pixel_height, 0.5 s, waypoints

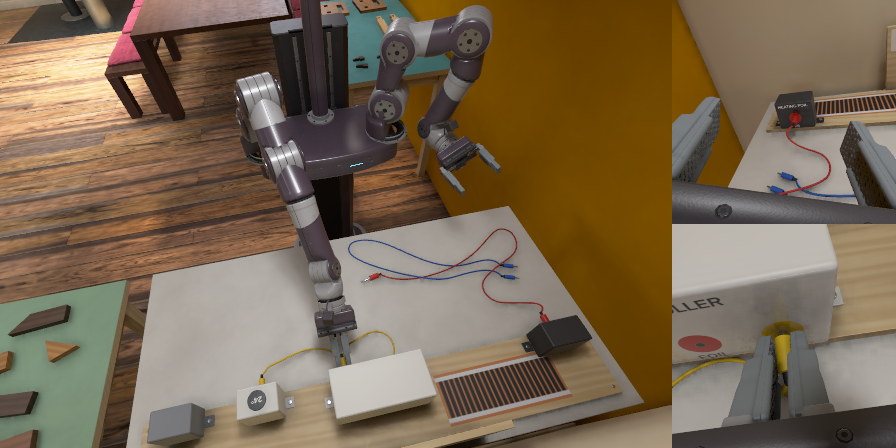R -21 838 224, 17 61 -78, -98 0 -21, 13. L 347 638 621, 41 7 -91, -84 40 -35, 94. Base. Camera 897, -4 79 61, 100 5 0

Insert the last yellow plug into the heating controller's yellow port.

R342364062498501499488 L477178260500500500500 B500500500
